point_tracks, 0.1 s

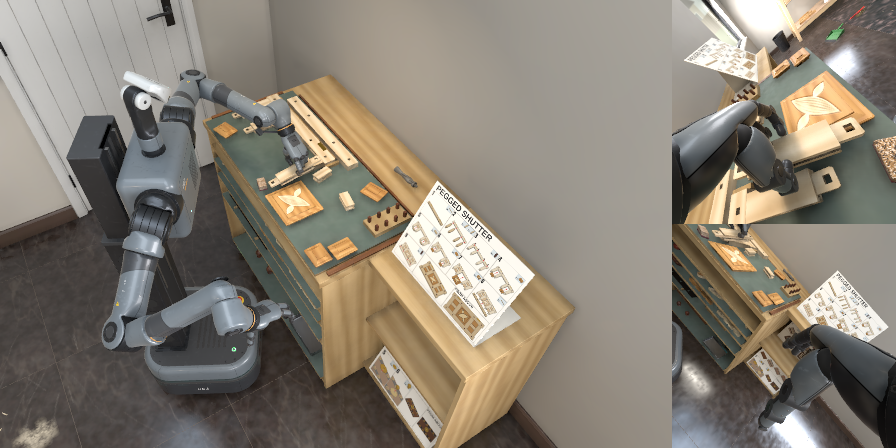R -186 277 1458, 1 65 76, 67 -57 48, 96, tips 17 -13 122, 29 106 123, 6 107 125, -18 107 121. L -149 -202 1987, 1 65 76, -64 -58 50, 23, tips 17 -19 108, 26 -72 110, 6 -45 64, -14 -43 57. Base. Camera 2294, 0 -65 -76
0: (260.8, 301.7, 1.367)
1: (249.9, 340.3, 1.430)
2: (281.3, 311.9, 1.485)
3: (0.017, -0.013, 0.122)
4: (0.029, 0.106, 0.123)
5: (0.006, 0.107, 0.125)
6: (-0.018, 0.107, 0.121)
10: (292.1, 143.3, 1.895)
11: (291.1, 165.0, 1.998)
12: (298.1, 171.2, 1.976)
13: (0.017, -0.019, 0.108)
14: (0.026, -0.072, 0.110)
15: (0.006, -0.045, 0.064)
16: (-0.014, -0.043, 0.057)
base: (0.000, 0.000, 0.000)

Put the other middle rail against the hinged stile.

0: (260.8, 301.7, 1.367)
1: (249.9, 340.3, 1.430)
2: (281.3, 311.9, 1.486)
4: (0.029, 0.106, 0.124)
10: (287.5, 133.7, 1.929)
11: (287.7, 156.4, 2.028)
12: (292.1, 160.3, 2.014)
13: (0.018, -0.027, 0.106)
14: (0.025, -0.064, 0.106)
15: (0.006, -0.045, 0.063)
16: (-0.013, -0.043, 0.057)
